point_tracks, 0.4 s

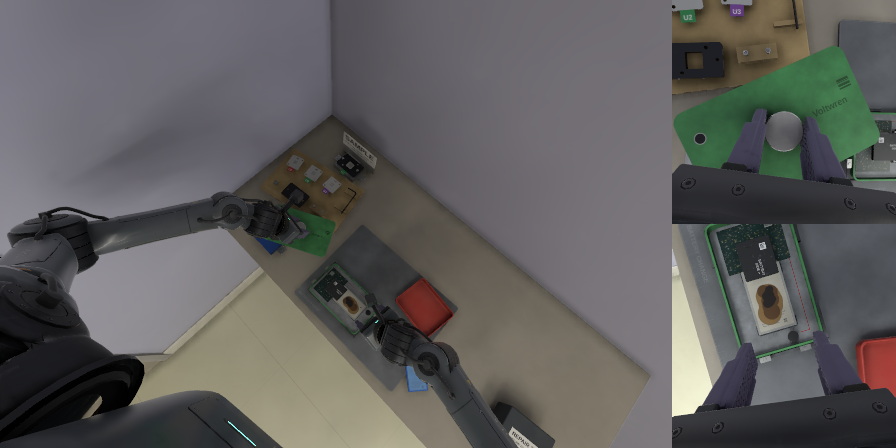R 93 256 863, -20 2 98, 77 -61 17, 59. L -107 11 919, 32 9 94, 61 74 -28, 37. Base. Camera 983, 0 -36 -93
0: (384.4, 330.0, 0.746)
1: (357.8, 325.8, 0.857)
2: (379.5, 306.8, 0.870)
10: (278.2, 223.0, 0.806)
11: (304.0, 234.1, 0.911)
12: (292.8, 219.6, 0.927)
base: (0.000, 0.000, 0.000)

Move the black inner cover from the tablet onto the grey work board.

0: (357.5, 300.8, 0.779)
1: (332.9, 302.4, 0.885)
2: (352.8, 282.9, 0.903)
10: (278.1, 222.9, 0.806)
11: (303.0, 232.8, 0.912)
12: (293.8, 220.8, 0.926)
